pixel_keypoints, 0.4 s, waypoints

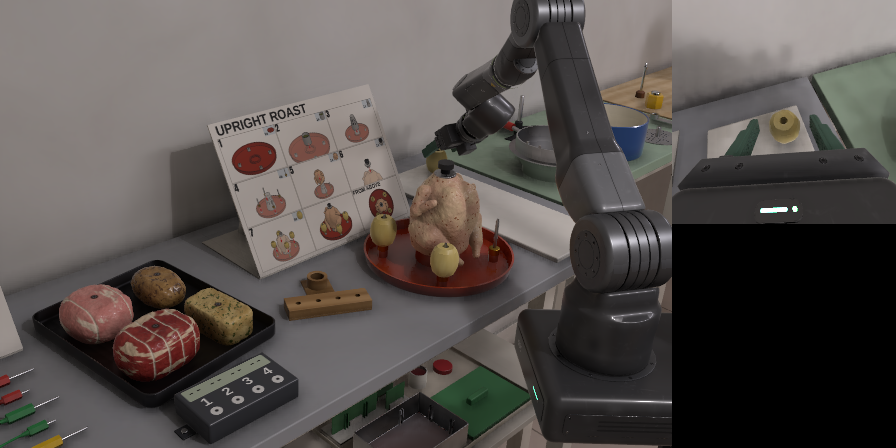R 253 -180 1912, -39 28 88, 87 -20 45, 72. Camera 763, 2 -89 -45

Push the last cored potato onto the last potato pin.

R623377515582408514613399514
